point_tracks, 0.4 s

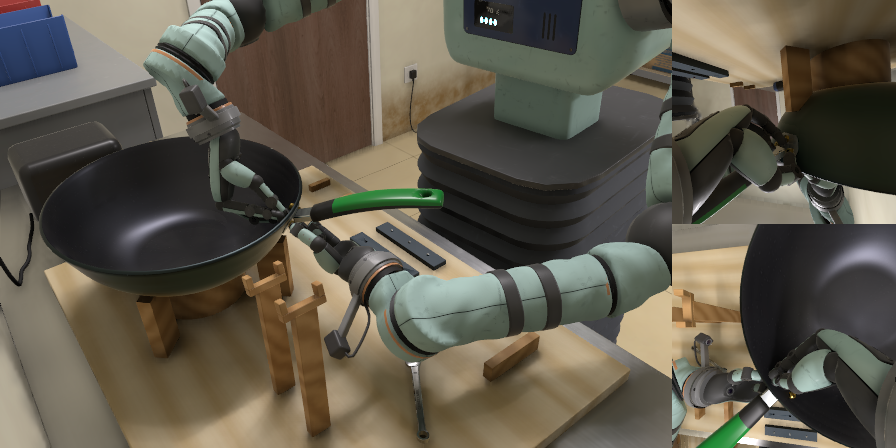R -70 -12 714, 86 51 -4, -45 79 42, 0, tips 10 37 104, 18 38 104, 3 40 105. L -54 -2 719, -80 -60 2, -7 5 -100, 6, tips 15 -26 91, 15 -52 92, 5 -38 60. Base. Camera 1397, -7 -83 -56
0: (191.0, 161.7, 0.718)
1: (279.9, 205.9, 0.710)
2: (273.1, 219.2, 0.718)
3: (0.010, 0.037, 0.104)
4: (0.018, 0.038, 0.104)
5: (0.003, 0.040, 0.105)
10: (370.2, 281.3, 0.716)
11: (288.8, 221.5, 0.706)
12: (291.9, 220.6, 0.732)
13: (0.015, -0.026, 0.091)
14: (0.015, -0.052, 0.092)
15: (0.005, -0.038, 0.060)
base: (0.000, 0.000, 0.000)

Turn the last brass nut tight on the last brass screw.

0: (192.7, 163.1, 0.718)
1: (281.7, 207.2, 0.710)
2: (274.8, 220.5, 0.718)
3: (0.013, 0.042, 0.102)
4: (0.018, 0.036, 0.103)
5: (0.003, 0.038, 0.104)
10: (370.6, 280.4, 0.716)
11: (288.6, 221.8, 0.707)
12: (292.0, 219.8, 0.730)
13: (0.015, -0.028, 0.091)
14: (0.015, -0.050, 0.091)
15: (0.005, -0.037, 0.062)
